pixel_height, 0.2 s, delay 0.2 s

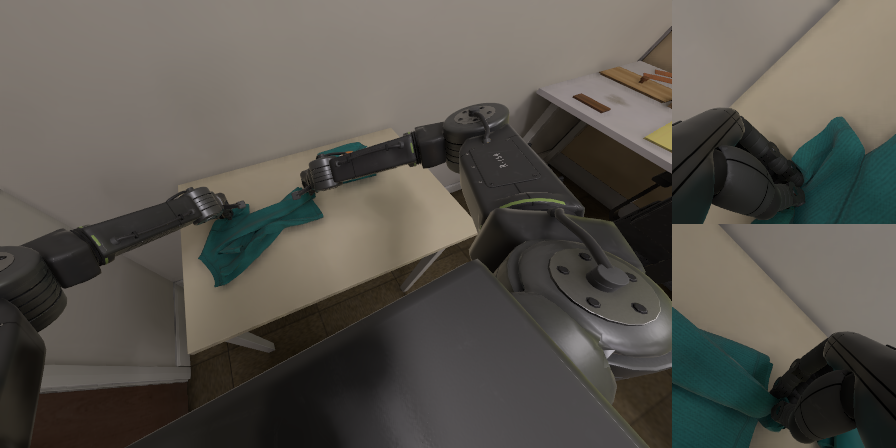R -80 547 465, -2 100 4, -44 -5 90, 0, tips 11 39 102, 18 46 106, 3 49 106, -11 40 102, -24 42 92. L -335 584 409, -1 100 2, 41 2 -91, 0, tips 12 -31 105, 18 -42 105, 5 -41 106, -11 -38 102, -24 -40 92. Base. Camera 599, 0 84 54, 100 0 0

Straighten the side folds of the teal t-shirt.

R309190062501501501500t506526484i498481491m501488494r500500500l500501500 L224210043501500501500t506464479i497520490m499511494r500500500l500499500 B500500500
